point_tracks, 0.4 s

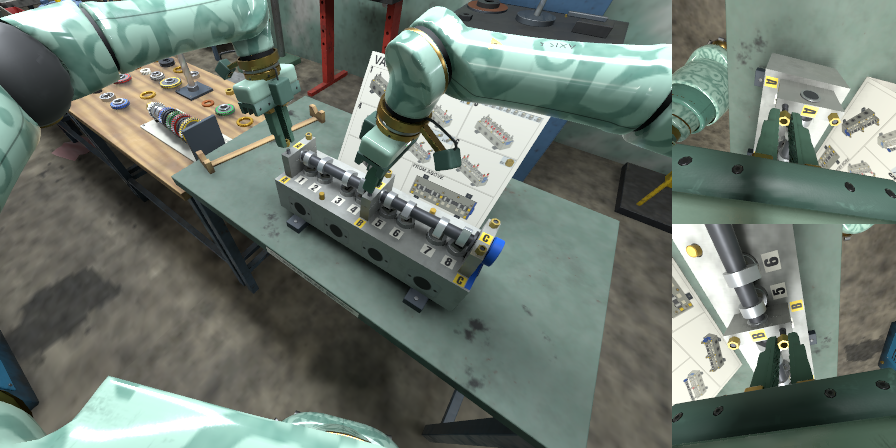R 65 -74 472, -16 50 85, -60 63 -49, 12. L -104 -174 551, 17 69 70, 60 -64 48, 12. Base. Head 12 52. Camera 532, 0 -61 -79
0: (396.8, 125.2, 0.370)
1: (377.2, 175.7, 0.480)
2: (367.2, 186.0, 0.464)
10: (262.6, 73.7, 0.467)
11: (289.1, 133.6, 0.559)
12: (278.1, 141.3, 0.543)
base: (0.000, 0.000, 0.000)
head: (0.211, 0.908)

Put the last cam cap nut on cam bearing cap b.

0: (395.5, 129.1, 0.377)
1: (374.6, 179.9, 0.483)
2: (368.5, 186.2, 0.474)
10: (265.6, 78.2, 0.474)
11: (288.7, 138.5, 0.563)
12: (281.9, 143.1, 0.553)
head: (0.208, 0.908)
